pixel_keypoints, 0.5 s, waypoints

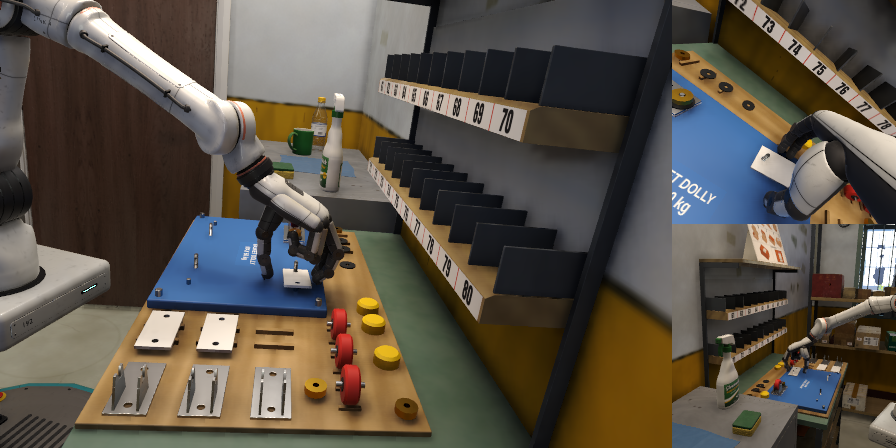R -77 87 894, -10 95 31, 99 6 14, 71, tips 21 17 177, 34 109 178, 9 110 178, -14 57 89, -31 57 81. Base. Camera 423, 12 -94 -31

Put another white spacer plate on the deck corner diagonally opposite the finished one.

R395513279364621289420624290t500506500i500500500m500500500r500500504l501499503 B500500500
